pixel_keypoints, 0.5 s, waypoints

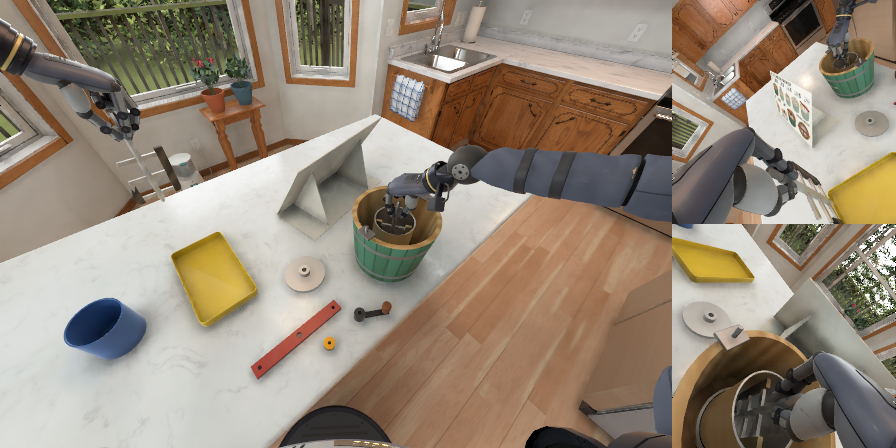R 161 -30 657, 3 59 80, -84 -42 34, 3, tips 15 36 124, 24 53 125, 6 55 125, -10 43 56, -22 42 51. L -411 -177 477, 0 67 74, -77 47 -42, 1, tips 16 -37 124, 24 -51 126, 7 -56 125, -10 -43 56, -22 -42 51. Base. Head -2 48. Camera 663, 0 -67 -74

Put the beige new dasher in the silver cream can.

R570418475569478467553468481t500485500i500516500m501516500r500498504l500498504 L239253500283363502292359497t499486495i499503499m499512493r500501500l500500500
